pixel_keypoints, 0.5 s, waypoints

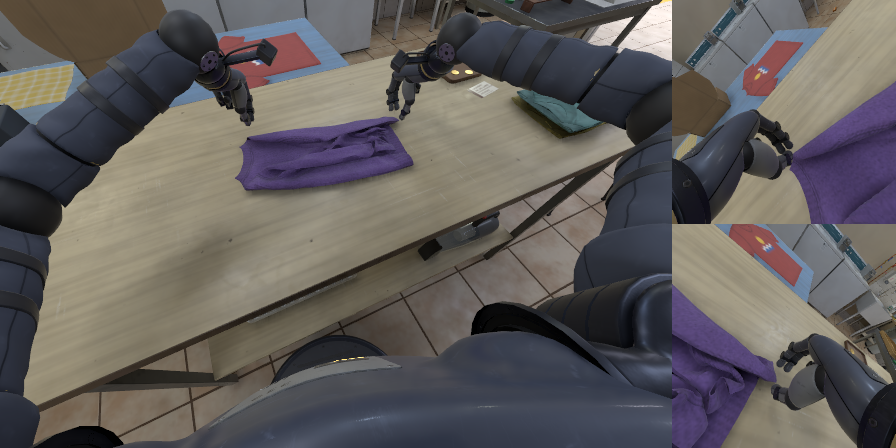R 162 -296 650, 0 53 85, -36 -79 49, 27, tips 15 26 124, 24 68 125, 7 68 126, -10 40 66, -21 39 60. L -204 -240 573, 0 53 85, 14 84 -53, 0, tips 16 -41 122, 23 -57 124, 6 -57 124, -10 -40 65, -21 -39 58. Base. Head -15 58. Camera 1295, 0 -53 -85

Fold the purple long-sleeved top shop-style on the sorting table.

R571260504565344500555325506t500499500i500501500m500500500r500500499l499500500 L403272543420357532419345541t499508503i501496502m500497502r500500502l500500501 B500500500
